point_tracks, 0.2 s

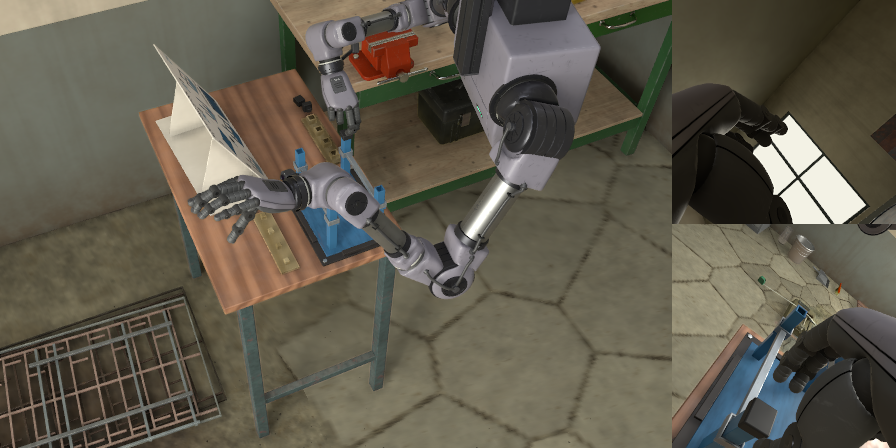R 26 -261 1989, -1 65 76, 41 70 -59, 48, tips 15 15 124, 23 78 125, 5 79 125, -11 40 66, -27 38 60. L -211 -5 1363, -76 65 0, 42 49 76, 96, tips 15 12 123, 26 -105 124, 5 -106 125, -16 -106 122, -40 -102 103. Base. Camera 1569, 1 -65 -76
0: (346.0, 84.0, 1.898)
1: (339.6, 112.7, 2.009)
2: (350.7, 129.2, 1.969)
3: (0.015, 0.015, 0.124)
4: (0.023, 0.078, 0.125)
5: (0.005, 0.079, 0.125)
6: (-0.011, 0.040, 0.066)
7: (-0.027, 0.038, 0.060)
10: (266.7, 175.7, 1.362)
11: (231.9, 236.0, 1.407)
12: (196.0, 203.1, 1.319)
13: (0.015, 0.012, 0.123)
14: (0.026, -0.105, 0.124)
15: (0.005, -0.106, 0.125)
16: (-0.016, -0.106, 0.122)
17: (-0.040, -0.102, 0.103)
base: (0.000, 0.000, 0.000)

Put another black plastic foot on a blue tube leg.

0: (340.7, 79.8, 1.901)
1: (335.9, 109.0, 2.013)
2: (345.5, 125.5, 1.970)
3: (0.015, 0.016, 0.124)
7: (-0.027, 0.038, 0.059)
10: (266.5, 175.8, 1.362)
11: (231.8, 236.2, 1.407)
12: (195.9, 203.3, 1.319)
